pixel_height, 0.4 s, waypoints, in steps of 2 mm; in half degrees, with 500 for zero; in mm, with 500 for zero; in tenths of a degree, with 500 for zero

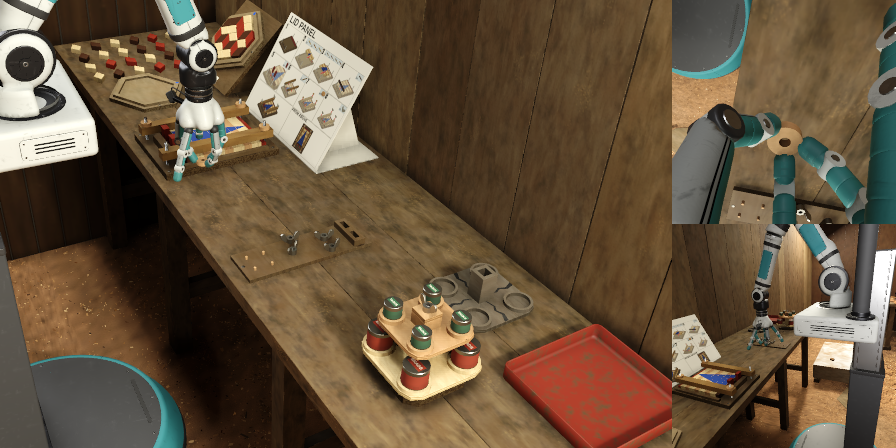R -259 900 1579, 0 100 0, 99 0 -11, 22, tips 0 -18 147, 100 -32 140, 11 16 146, -12 17 147, -93 -30 144. Base. Camera 1827, 3 56 83, 100 -5 0

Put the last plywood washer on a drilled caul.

R175134463500442501486t500509496i500500500m494494496r505493496l500500500 B500500500
